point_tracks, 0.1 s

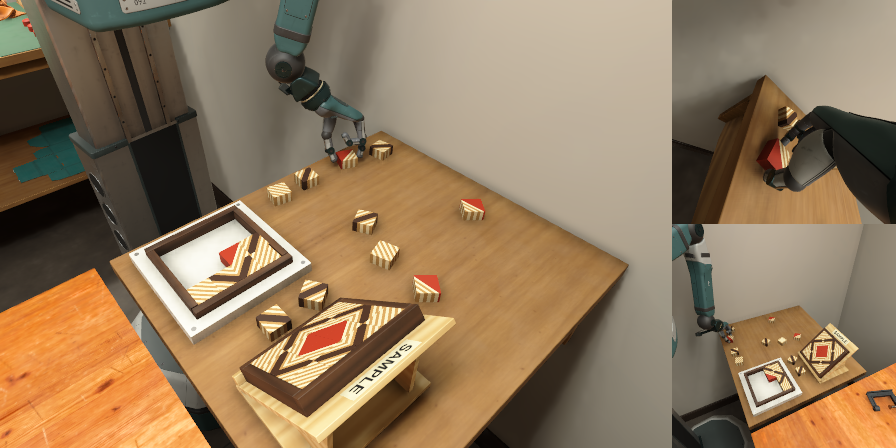R 24 -154 1000, 8 89 45, 95 -20 23, 28, tips 15 18 124, 15 76 126, 6 44 74. Base. Camera 575, 0 -75 -67
0: (341.9, 97.7, 0.946)
1: (335.6, 154.9, 0.995)
2: (356.1, 151.3, 1.005)
3: (0.015, 0.018, 0.124)
4: (0.015, 0.076, 0.126)
5: (0.006, 0.044, 0.074)
base: (0.000, 0.000, 0.000)

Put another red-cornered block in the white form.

0: (341.8, 97.6, 0.946)
1: (336.5, 154.6, 0.995)
2: (354.9, 151.4, 1.005)
3: (0.015, 0.023, 0.124)
4: (0.015, 0.070, 0.125)
5: (0.006, 0.044, 0.075)
